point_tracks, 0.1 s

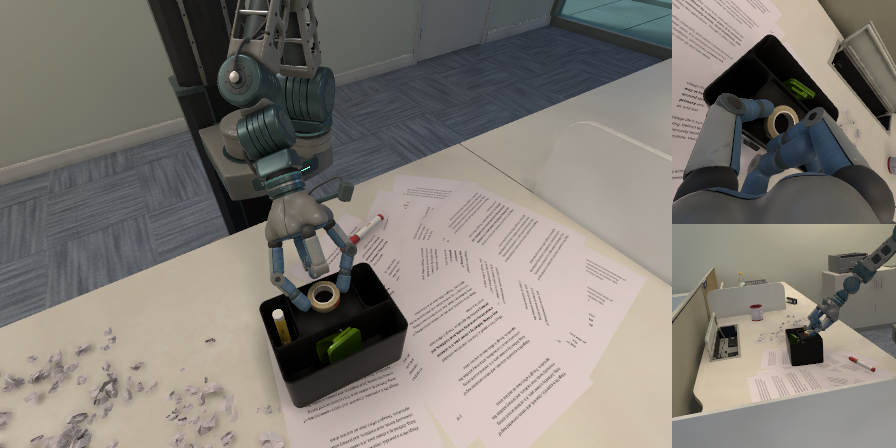R -22 105 560, 33 94 5, -91 33 -27, 46, tips 0 -32 158, -14 0 121, 0 33 161, 23 0 95. Camera 594, -4 -69 -72
0: (296.3, 217.5, 0.554)
1: (340.1, 281.2, 0.569)
2: (302.1, 296.8, 0.551)
3: (0.000, -0.032, 0.158)
4: (-0.014, 0.000, 0.121)
5: (0.000, 0.033, 0.161)
6: (0.023, 0.000, 0.095)

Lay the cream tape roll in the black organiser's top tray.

0: (296.4, 220.5, 0.558)
1: (335.6, 285.5, 0.570)
2: (306.5, 297.5, 0.557)
3: (0.000, -0.025, 0.156)
4: (-0.020, 0.000, 0.111)
5: (0.000, 0.023, 0.158)
6: (0.023, 0.000, 0.099)
